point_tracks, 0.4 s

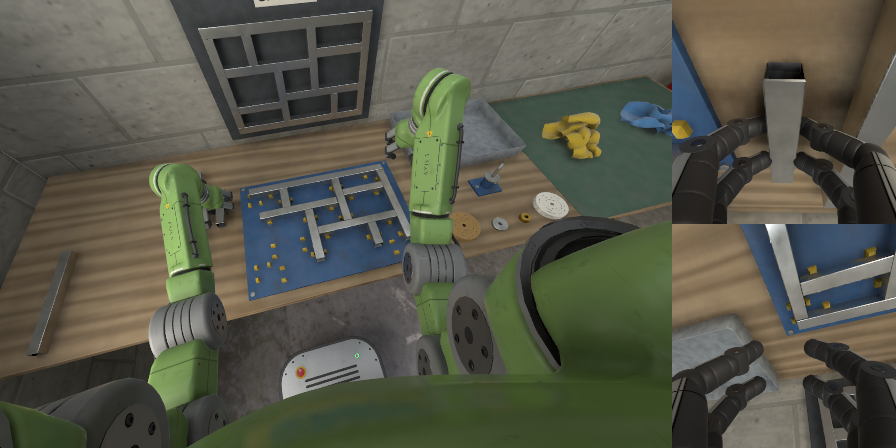R 187 -207 684, 1 6 100, -100 -2 1, 35, tips 18 -25 146, 18 26 146, -18 25 146, -18 -25 146. L -371 -57 786, -8 14 99, -98 17 -11, 20, tips 18 17 146, 18 -19 146, -18 -18 146, -18 17 146. Base. Camera 663, 0 -51 -86
0: (416.0, 129.7, 0.564)
1: (411.9, 148.8, 0.684)
2: (392.2, 148.5, 0.684)
3: (0.018, -0.025, 0.146)
4: (0.018, 0.026, 0.146)
5: (-0.018, 0.025, 0.146)
6: (-0.018, -0.025, 0.146)
10: (202.2, 196.0, 0.667)
11: (212.7, 206.2, 0.784)
12: (225.5, 204.1, 0.788)
13: (0.018, 0.017, 0.146)
14: (0.018, -0.019, 0.146)
15: (-0.018, -0.018, 0.146)
16: (-0.018, 0.017, 0.146)
base: (0.000, 0.000, 0.000)

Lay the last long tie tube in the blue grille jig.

0: (415.9, 129.6, 0.564)
1: (411.7, 148.8, 0.683)
2: (392.2, 148.4, 0.684)
4: (0.018, 0.025, 0.146)
5: (-0.018, 0.026, 0.146)
10: (200.0, 193.4, 0.657)
11: (213.4, 203.8, 0.774)
12: (221.4, 202.5, 0.777)
13: (0.018, 0.002, 0.139)
14: (0.018, 0.005, 0.136)
15: (-0.018, 0.005, 0.136)
16: (-0.018, -0.006, 0.135)
